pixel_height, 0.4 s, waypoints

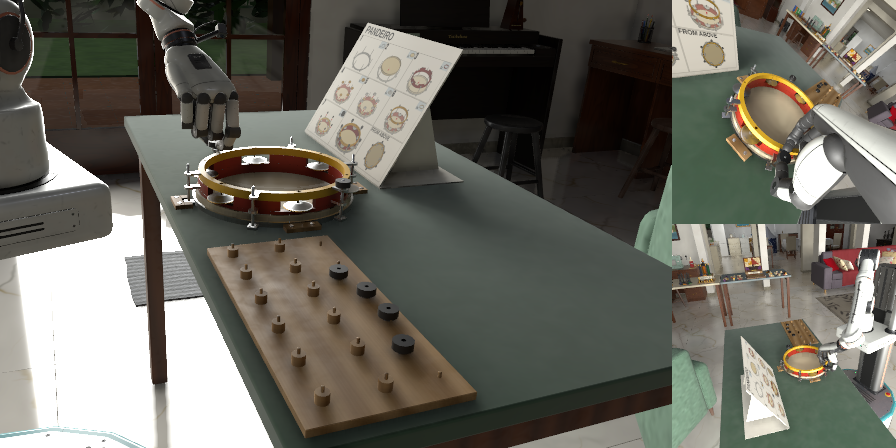R -212 371 1240, 1 100 1, 64 0 -76, 8, tips 24 45 154, 25 86 156, 9 63 90, -14 59 80, -31 59 73. Base. Camera 426, 2 38 92, 100 -6 0

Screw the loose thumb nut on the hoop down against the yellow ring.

R213149055500592501492t501510497i501492497m500501499r500501499l501500500 B500500500
